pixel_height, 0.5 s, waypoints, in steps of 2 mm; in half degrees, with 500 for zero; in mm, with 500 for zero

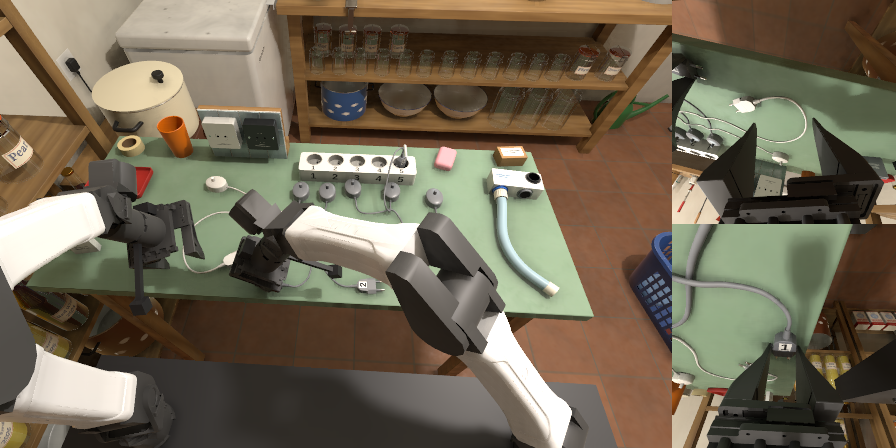R -138 662 316, -49 87 6, -14 -1 -99, 34. L -308 610 337, 14 91 39, -96 22 -17, 75. Camera 1496, 0 82 57, 100 0 0

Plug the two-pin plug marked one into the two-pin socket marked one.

R268275428496505500490
